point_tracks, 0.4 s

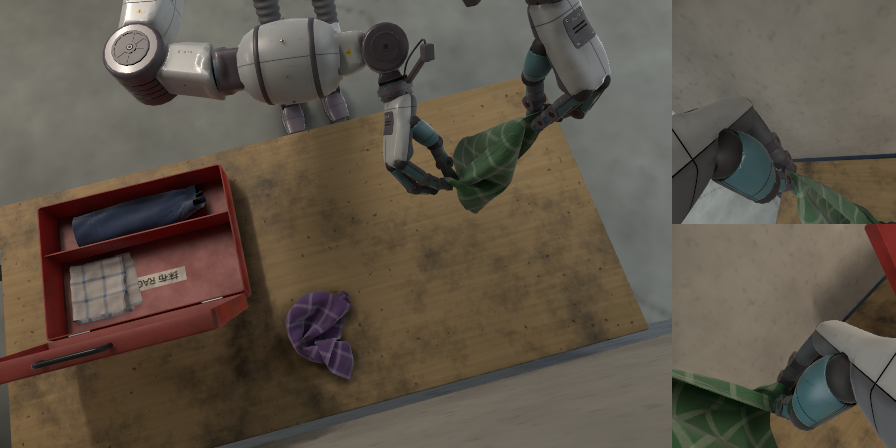R 199 -85 916, 77 55 32, -55 83 -9, 0, tips 21 50 152, 30 68 155, 6 69 153. L 292 -156 714, 4 41 91, -66 -67 34, 0, tips 21 -50 153, 30 -64 155, 5 -56 152. Base. Camera 2020, -4 -29 -96
0: (395.9, 136.8, 0.877)
1: (446.9, 172.1, 0.917)
2: (441.1, 181.0, 0.915)
3: (0.021, 0.050, 0.152)
4: (0.030, 0.068, 0.155)
5: (0.006, 0.069, 0.153)
10: (573.3, 52.7, 0.605)
11: (534.8, 109.4, 0.717)
12: (546.0, 117.8, 0.710)
13: (0.021, -0.050, 0.153)
14: (0.030, -0.064, 0.155)
15: (0.005, -0.056, 0.152)
base: (0.000, 0.000, 0.000)

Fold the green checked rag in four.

0: (399.7, 136.3, 0.875)
1: (455.0, 164.6, 0.917)
2: (439.9, 187.9, 0.912)
3: (0.021, 0.032, 0.153)
4: (0.030, 0.084, 0.154)
5: (0.006, 0.083, 0.154)
10: (574.0, 52.1, 0.604)
11: (535.1, 109.0, 0.716)
12: (546.4, 117.4, 0.709)
13: (0.026, -0.083, 0.138)
14: (0.029, -0.039, 0.144)
15: (0.006, -0.051, 0.149)
